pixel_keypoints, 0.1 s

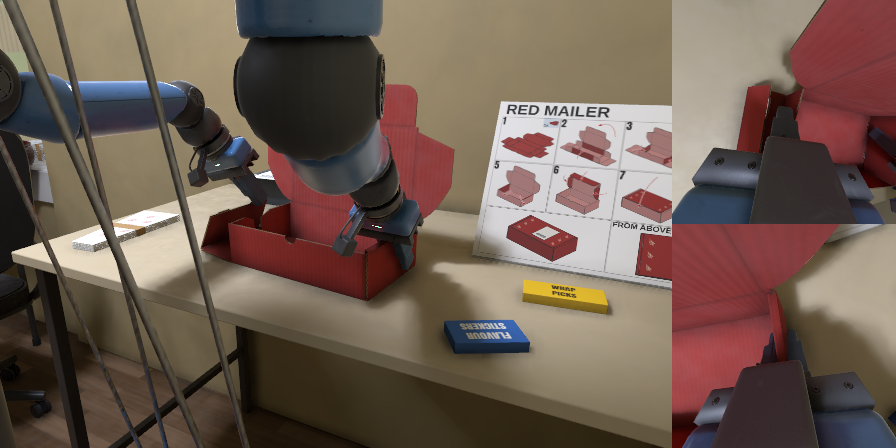R 105 55 795, 31 65 69, 83 16 -53, 12. L -148 -52 935, 48 66 58, 81 -8 -58, 0. Base. Camera 325, 0 -95 -30

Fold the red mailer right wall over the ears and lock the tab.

R545478501557549497568552506 L391389489440457478418461504 B500500500
